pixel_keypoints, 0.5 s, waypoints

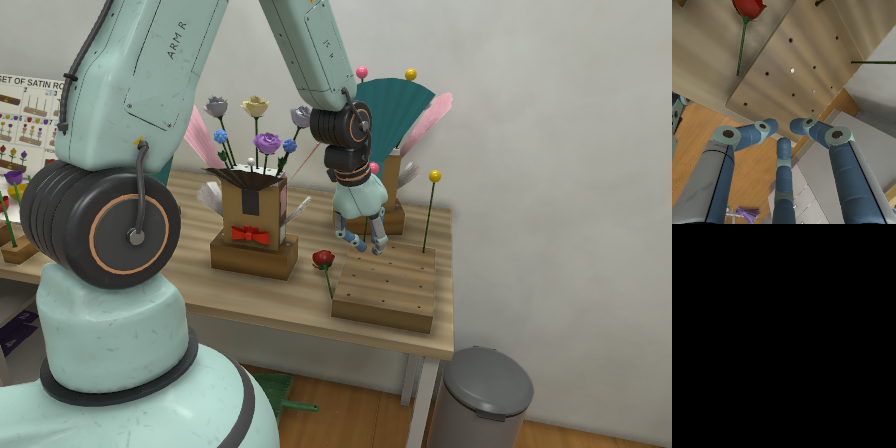R 65 36 915, 23 77 60, 97 -18 -14, 17, tips 0 -16 146, 14 8 147, -14 8 146. Base. Camera 570, 7 -88 -47

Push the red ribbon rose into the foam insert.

R488482554495541569510549556t500501500i500500500m500500500
